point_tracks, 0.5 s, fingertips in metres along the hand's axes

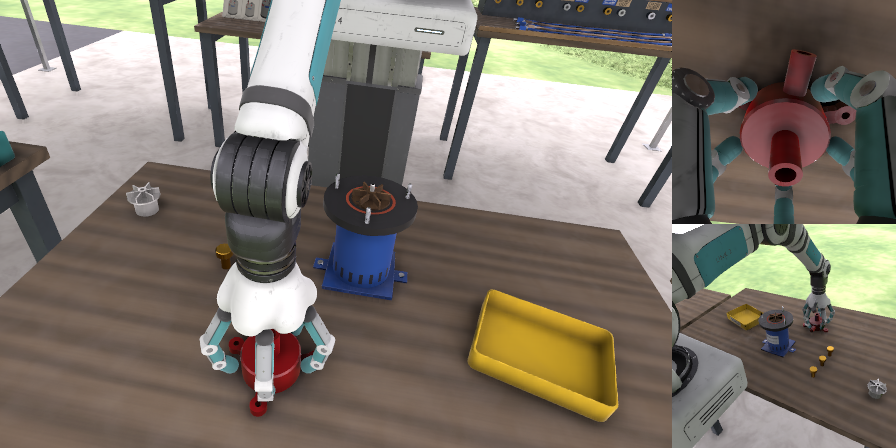R -81 158 516, -7 79 61, 63 51 -59, 79, tips 0 -47 146, 45 -14 146, 28 39 146, -28 38 146, -45 -14 146. Base. Camera 475, 7 -79 -60
0: (266.4, 282.5, 0.443)
1: (249.2, 324.9, 0.545)
2: (291.9, 380.2, 0.487)
3 thumb: (0.000, -0.047, 0.146)
4 index: (0.045, -0.014, 0.146)
5 middle: (0.028, 0.039, 0.146)
6 ring: (-0.028, 0.038, 0.146)
7 little: (-0.045, -0.014, 0.146)
base: (0.000, 0.000, 0.000)

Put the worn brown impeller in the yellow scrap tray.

0: (266.0, 265.6, 0.429)
1: (248.4, 312.4, 0.531)
2: (292.2, 367.7, 0.473)
4 index: (0.046, -0.015, 0.146)
5 middle: (0.027, 0.039, 0.146)
7 little: (-0.045, -0.015, 0.146)
